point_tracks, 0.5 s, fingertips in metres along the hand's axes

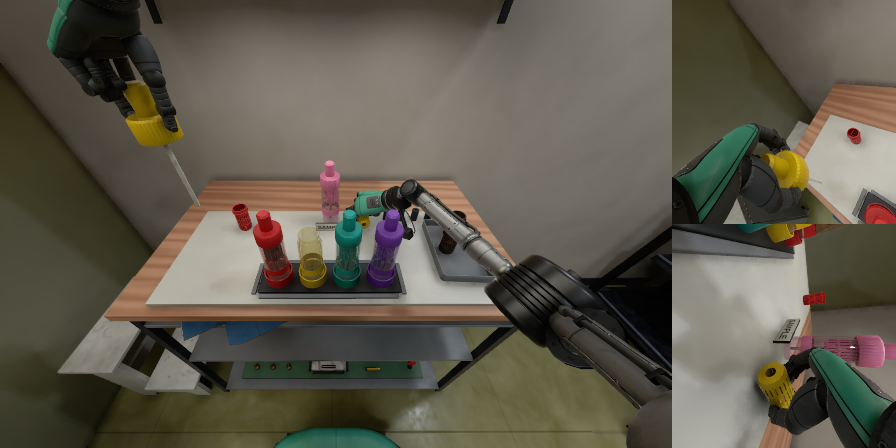R 88 -34 758, -6 13 99, -100 5 -6, 35, tips 16 20 124, 23 71 125, 6 71 125, -10 40 62, -21 40 55. L -265 -154 326, 1 75 67, 89 30 -34, 50, tips 15 -13 125, 24 -76 125, 7 -79 126, -11 -43 56, -22 -42 51. Base. Head 0 38. Camera 521, 0 -74 -67
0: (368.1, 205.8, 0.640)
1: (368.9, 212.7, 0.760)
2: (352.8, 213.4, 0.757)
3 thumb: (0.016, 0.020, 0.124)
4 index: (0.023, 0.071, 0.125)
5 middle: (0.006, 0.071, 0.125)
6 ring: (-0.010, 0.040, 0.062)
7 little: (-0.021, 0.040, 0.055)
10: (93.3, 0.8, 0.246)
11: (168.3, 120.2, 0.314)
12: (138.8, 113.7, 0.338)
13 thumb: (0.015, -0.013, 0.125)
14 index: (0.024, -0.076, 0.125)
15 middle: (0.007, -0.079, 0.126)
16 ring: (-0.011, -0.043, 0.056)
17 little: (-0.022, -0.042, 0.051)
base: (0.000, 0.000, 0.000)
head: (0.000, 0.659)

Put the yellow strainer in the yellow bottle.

0: (369.4, 204.4, 0.630)
1: (368.5, 211.8, 0.750)
2: (356.5, 212.1, 0.748)
3 thumb: (0.017, 0.037, 0.120)
4 index: (0.022, 0.061, 0.123)
5 middle: (0.006, 0.061, 0.122)
6 ring: (-0.010, 0.041, 0.057)
7 little: (-0.021, 0.041, 0.052)
10: (93.2, 0.6, 0.246)
11: (164.9, 119.4, 0.316)
12: (141.7, 114.2, 0.335)
13 thumb: (0.019, -0.058, 0.111)
14 index: (0.021, -0.053, 0.119)
15 middle: (0.006, -0.055, 0.118)
16 ring: (-0.011, -0.044, 0.055)
17 little: (-0.022, -0.041, 0.052)
